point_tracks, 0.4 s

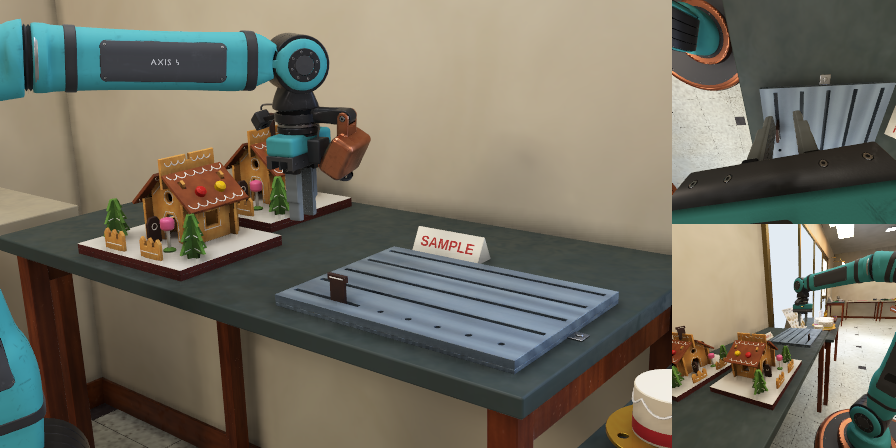R -51 -22 1347, 4 96 27, 51 -26 82, 26. Camera 474, -4 -96 -27
0: (297.8, 131.4, 1.314)
1: (293.8, 212.2, 1.328)
2: (310.0, 205.0, 1.366)

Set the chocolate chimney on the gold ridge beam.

0: (329.2, 166.7, 1.265)
1: (322.6, 250.0, 1.281)
2: (342.9, 242.3, 1.314)
